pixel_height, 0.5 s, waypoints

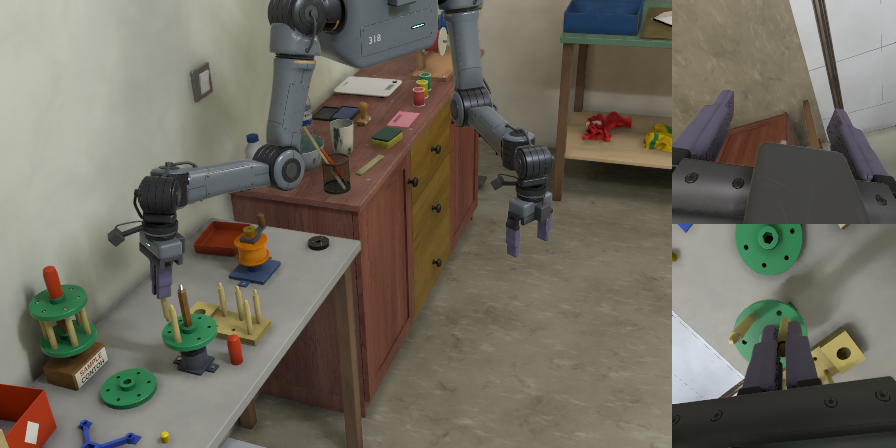R -418 898 1357, -14 99 -10, -60 -1 80, 11. L 381 995 1614, 0 100 0, -80 0 -60, 94. Base. Camera 1092, -3 49 87, 100 7 0

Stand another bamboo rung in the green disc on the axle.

R161297181499500500489 L527241098 B500500500
